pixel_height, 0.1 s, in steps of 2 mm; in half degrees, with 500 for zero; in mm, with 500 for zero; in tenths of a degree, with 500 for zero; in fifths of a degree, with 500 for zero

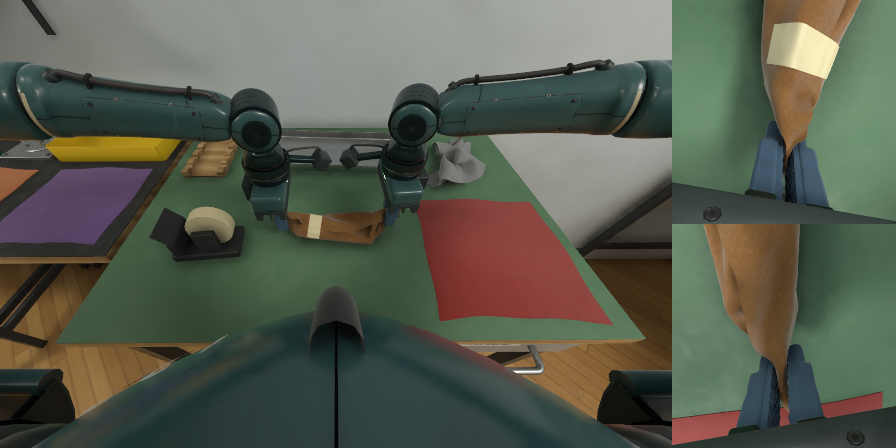R 105 360 321, 1 100 3, -7 -3 100, 8. L -104 360 308, 0 100 3, 4 3 -100, 5. Base. Head 0 50. Camera 1227, 0 77 64, 100 0 0

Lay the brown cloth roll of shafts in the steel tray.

R388215436500500500501 L282220436501500500495 B500500500 E501500
